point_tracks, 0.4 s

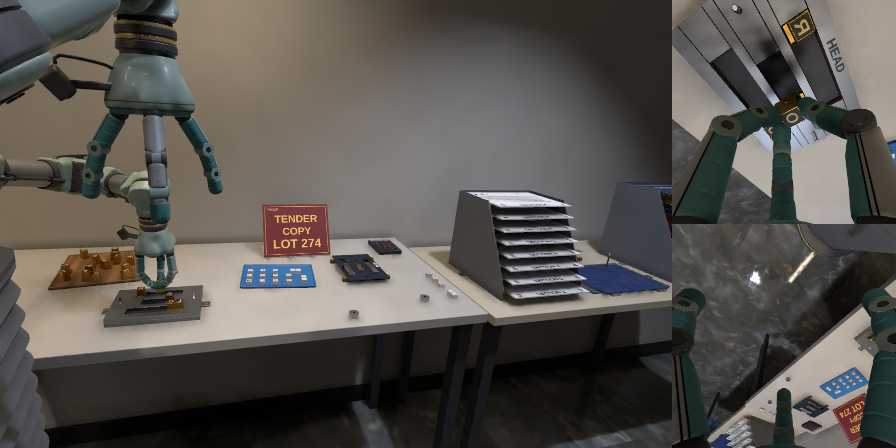R -210 -37 451, -6 96 29, -43 -29 86, 142, tips 0 -82 147, 71 41 147, -71 41 147. L -440 145 955, -8 92 38, -26 -38 89, 11, tips 0 23 149, 6 -6 145, -6 -6 145. Base. Camera 519, 6 -96 -29
0: (149.1, 83.9, 0.417)
1: (159.2, 209.5, 0.382)
2: (155.3, 179.1, 0.521)
3: (0.000, -0.082, 0.147)
4: (0.071, 0.041, 0.147)
5: (-0.071, 0.041, 0.147)
10: (154.0, 237.6, 0.910)
11: (159.4, 278.3, 0.968)
12: (157.6, 284.6, 0.941)
13: (0.000, 0.023, 0.149)
14: (0.006, -0.006, 0.145)
15: (-0.006, -0.006, 0.145)
base: (0.000, 0.000, 0.000)

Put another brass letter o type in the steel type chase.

0: (149.4, 84.0, 0.417)
1: (159.6, 209.7, 0.382)
2: (155.5, 179.1, 0.521)
10: (154.7, 246.5, 0.917)
11: (159.7, 287.1, 0.972)
12: (158.5, 291.5, 0.954)
13: (0.000, -0.005, 0.134)
14: (-0.005, 0.011, 0.133)
15: (0.005, 0.011, 0.133)
